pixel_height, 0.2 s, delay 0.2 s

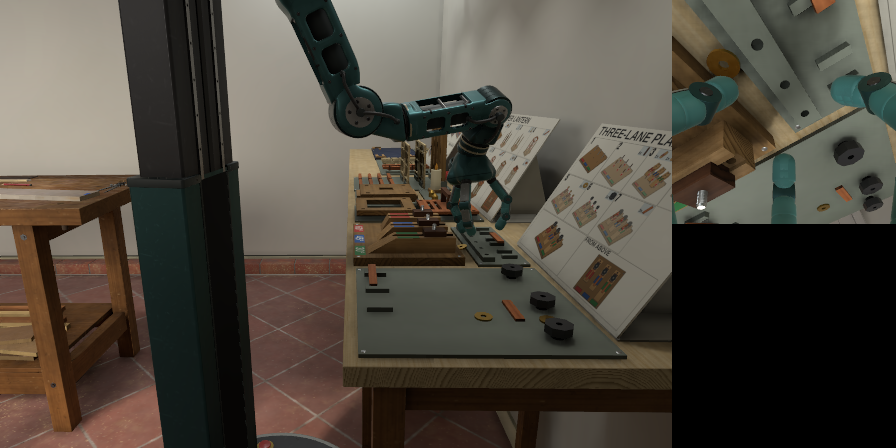R 291 266 933, 12 97 -22, 46 -25 -85, 70, tips 0 -43 151, 38 22 151, -38 22 151. Base. Camera 321, 0 26 96, 100 1 0

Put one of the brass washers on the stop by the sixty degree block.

R476227053500500499499t500501500i500500500m500500500 B500500500
